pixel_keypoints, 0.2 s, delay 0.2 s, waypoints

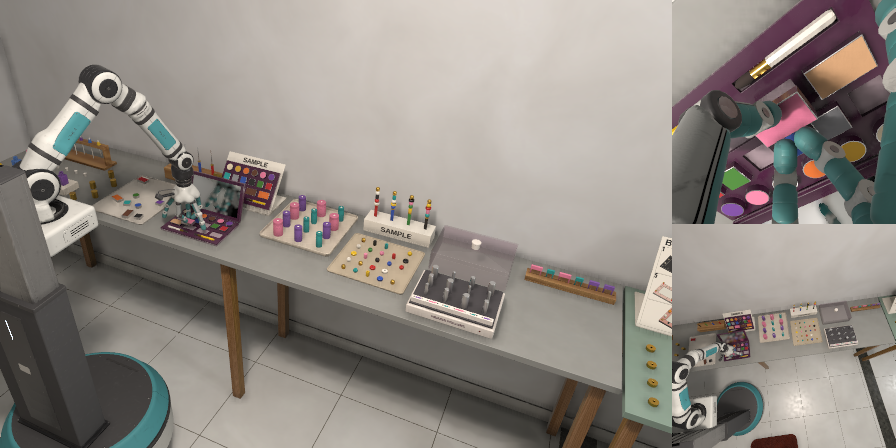R -572 -25 2129, -4 83 55, 40 -49 77, 17, tips 0 -17 146, 89 -29 145, 9 14 146, -9 14 146, -90 -29 145. Base. Camera 1219, 4 -84 -55

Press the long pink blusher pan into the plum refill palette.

R350451501352493503355489498t500508496i500500500m497494497r503494497l500500500 B500501500
